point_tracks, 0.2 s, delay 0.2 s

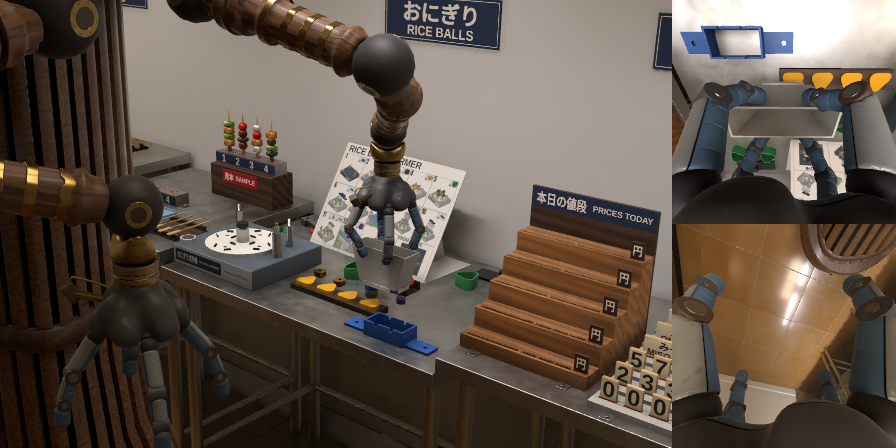R -265 244 1261, -1 95 33, 92 -12 37, 195, tips 0 -110 179, 109 0 179, 0 109 179, -109 0 179. L 110 59 2069, -1 95 33, -100 1 -6, 75, tips 0 48 178, 47 1 178, -2 -47 178, -47 -2 178. Base. Camera 883, 1 -95 -33
0: (138.3, 320.5, 1.222)
1: (63.3, 414.7, 1.222)
2: (219.0, 385.1, 1.301)
3: (0.000, -0.110, 0.179)
4: (0.109, 0.000, 0.179)
5: (0.000, 0.109, 0.179)
6: (-0.109, 0.000, 0.179)
10: (385.1, 198.8, 2.030)
11: (362.7, 249.4, 2.066)
12: (404.2, 248.9, 2.072)
13: (0.000, 0.048, 0.178)
14: (0.047, 0.001, 0.178)
15: (-0.002, -0.047, 0.178)
16: (-0.047, -0.002, 0.178)
base: (0.000, 0.000, 0.000)

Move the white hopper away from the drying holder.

0: (138.4, 320.5, 1.222)
1: (63.4, 414.7, 1.222)
2: (219.1, 385.1, 1.301)
10: (426.0, 216.5, 2.027)
11: (406.4, 267.0, 2.064)
12: (441.4, 266.3, 2.069)
13: (0.000, 0.039, 0.176)
14: (0.034, -0.004, 0.174)
15: (0.003, -0.035, 0.174)
16: (-0.033, 0.006, 0.174)
